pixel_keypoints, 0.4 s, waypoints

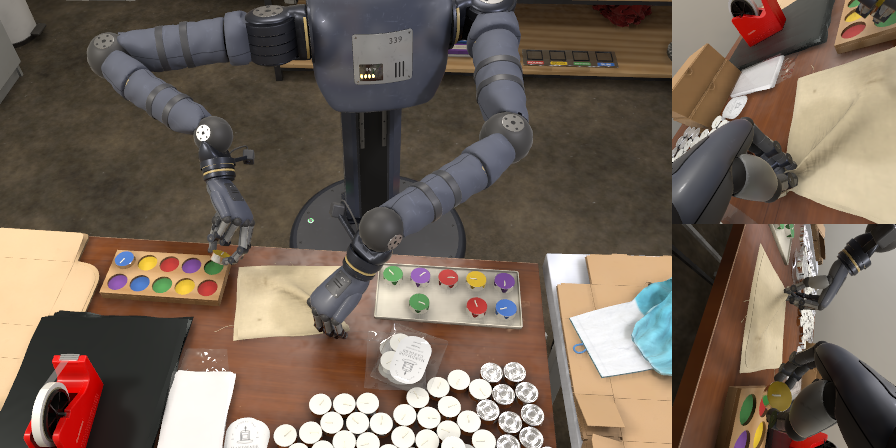R -216 54 1249, -38 90 22, 78 44 -45, 31, tips 15 23 125, 24 69 126, 6 69 126, -10 42 58, -21 41 53. L -8 176 1192, 6 65 76, 81 -47 35, 0, tips 15 -37 125, 22 -50 126, 5 -48 126, -13 -47 122, -28 -49 109. Base. Camera 1032, -5 -65 -76

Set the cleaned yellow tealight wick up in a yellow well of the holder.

R358457479344531503356544507t500504499i499497499m500497499r500499502l500499502 L490587501499640501490649501t501478492i498511496m500506497r500500500l500500500 B500500500
